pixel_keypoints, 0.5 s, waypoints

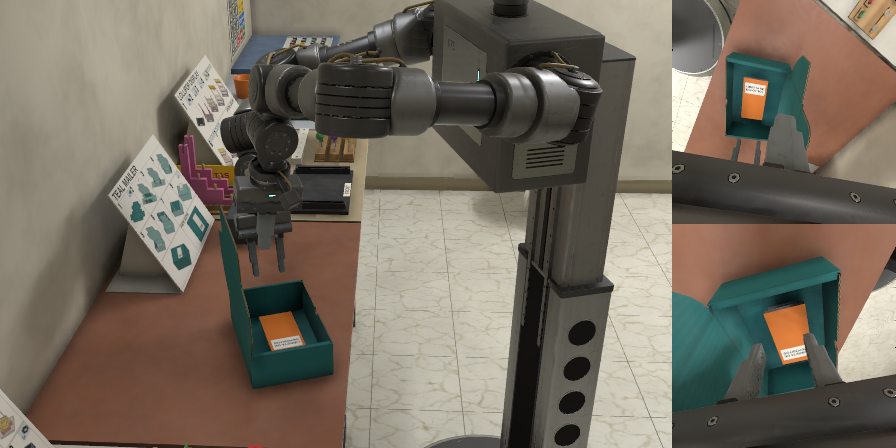R -140 91 1730, 10 97 20, 96 -15 22, 43. L -125 30 1452, -10 84 53, -96 5 -27, 0. Camera 1006, -1 -89 -45

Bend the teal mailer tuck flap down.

R402437563405520552419515548 L396410547388498543402497544
